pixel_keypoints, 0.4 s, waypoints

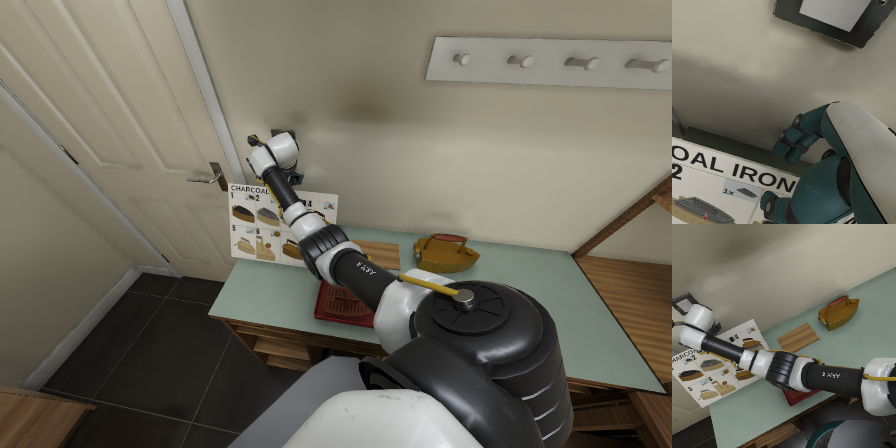R -191 -129 807, -34 70 63, 28 -56 78, 35, tips 15 23 124, 24 73 125, 6 73 126, -10 40 66, -22 39 59. Base. Camera 761, 0 -70 -72

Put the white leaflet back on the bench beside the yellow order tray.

R452408515441457509450445518t500498500i500499500m500498499r500500501l500500499 B500500500
